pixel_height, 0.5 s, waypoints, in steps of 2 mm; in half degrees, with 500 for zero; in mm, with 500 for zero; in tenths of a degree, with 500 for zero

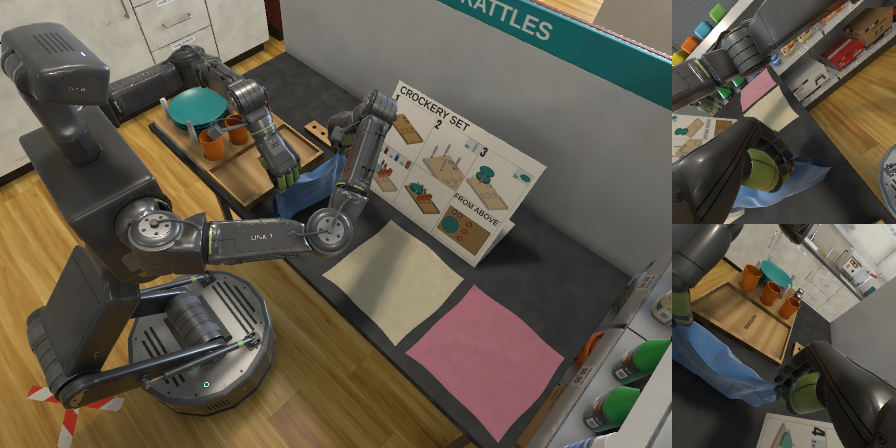R 10 801 791, -1 100 0, -64 -1 77, 0, tips 15 41 123, 21 54 125, 4 53 124, -13 50 122, -27 52 109. L -140 800 667, 0 100 -1, -66 0 75, 0, tips 17 -41 122, 21 -56 124, 4 -47 125, -13 -48 122, -27 -50 109. Base. Camera 1753, 0 82 57, 100 0 0

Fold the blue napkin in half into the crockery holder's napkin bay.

R327134486500500500501t501505498i500495498m500499499r500500500l500500500 L266172487500499500500t499497499i500500500m500503499r500499500l499499500 B500500501
